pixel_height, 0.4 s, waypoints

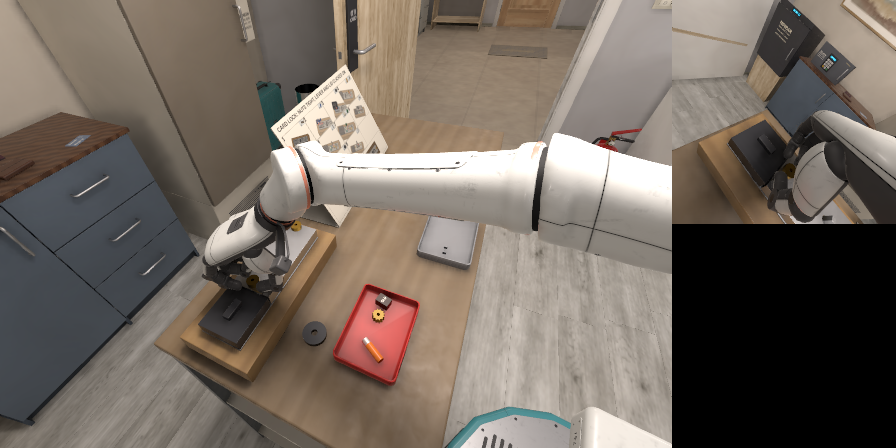R -201 503 339, -1 100 1, -99 -1 10, 15, tips 25 41 154, 24 93 157, 9 62 105, -14 57 94, -30 56 84. Base. Camera 581, -5 70 71, 100 7 0

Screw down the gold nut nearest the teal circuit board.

R253281077499500499501t499499501i500500500m499500500r500500499l500500500 B500500500
